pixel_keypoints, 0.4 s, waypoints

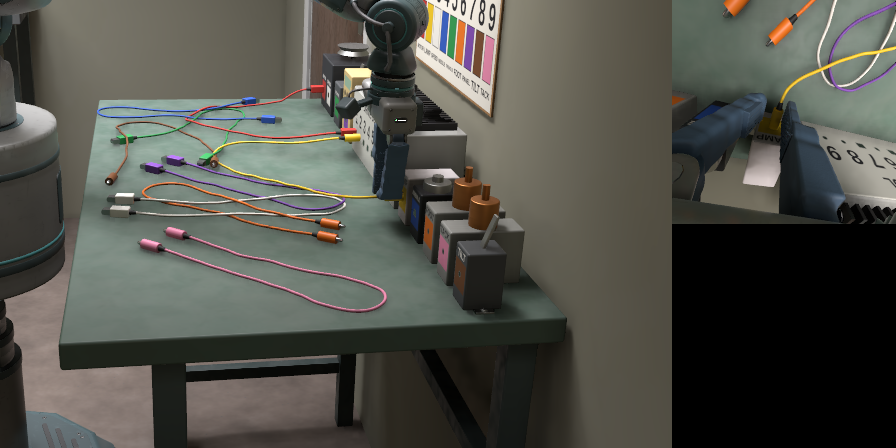R 72 -55 1440, -5 91 42, -19 -42 89, 24. Base. Camera 520, 4 -93 -36

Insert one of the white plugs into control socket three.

R525291486520417486519400487 B500500500
